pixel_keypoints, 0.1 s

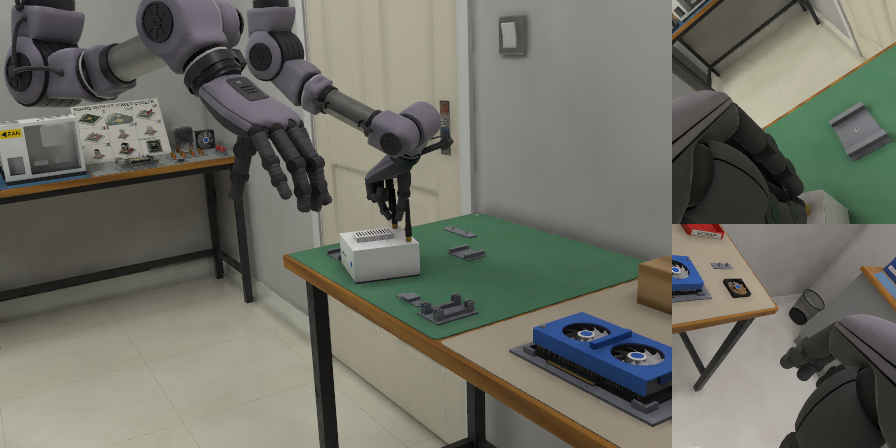R -68 -35 804, 7 96 26, 85 8 -53, 96, tips 15 -12 123, 26 105 124, 5 106 125, -16 106 122, -40 102 103. L 124 -23 1479, 8 96 27, 55 18 -82, 6, tips 14 -34 125, 21 -54 126, 5 -56 126, -11 -40 66, -27 -38 59. Base. Camera 475, -7 -96 -26

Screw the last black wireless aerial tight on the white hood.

R429294500t500500500 L554399500558485500556482499t502481494i499507497m500508496r500500497l500500497 B500500500
